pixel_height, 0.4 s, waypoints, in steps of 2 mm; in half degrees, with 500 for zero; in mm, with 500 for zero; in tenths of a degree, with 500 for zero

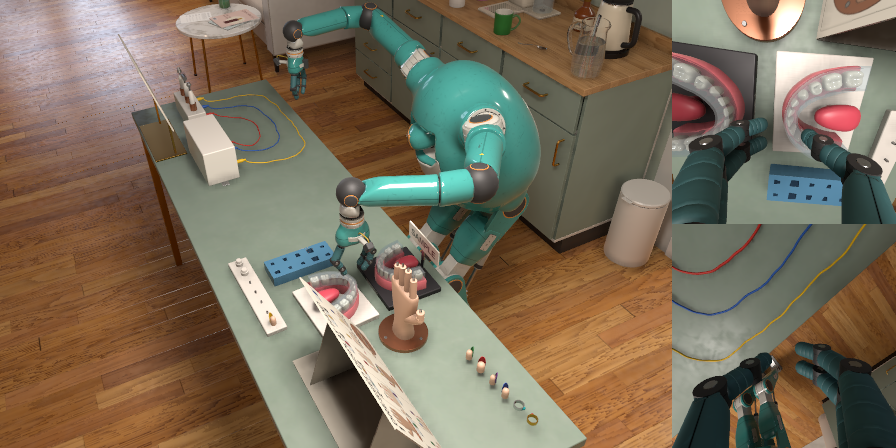R -186 1088 2113, -1 100 0, 25 0 97, 25, tips 0 -22 146, 12 20 147, -12 20 147. L -3 1107 1187, -1 100 0, -87 0 -49, 36, tips 0 28 146, 12 -26 147, -12 -26 147. Base. Camera 2039, -3 63 78, 100 4 0

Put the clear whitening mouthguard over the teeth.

R297091475500500500501t500500500i500499500m500501500 L367230498500500500580t500543500i500456500m500460500 B500500500
